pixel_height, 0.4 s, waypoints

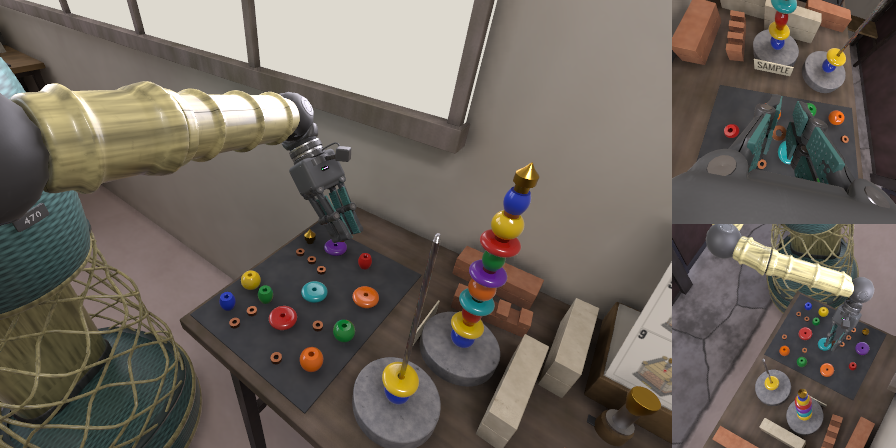R 28 436 545, 46 75 -47, -71 -1 -70, 18. Camera 605, 2 61 79, 100 -3 0

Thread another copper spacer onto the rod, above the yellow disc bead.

R358204258500500500494
